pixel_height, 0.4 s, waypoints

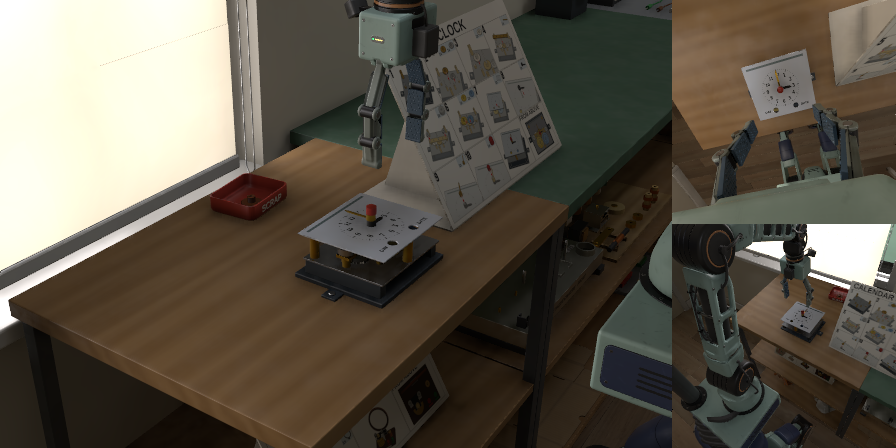R 76 465 1124, -1 100 1, 57 0 82, 96. Base. Camera 671, 0 46 89, 100 0 0

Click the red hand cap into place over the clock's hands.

R417138219500501500541 B500500500
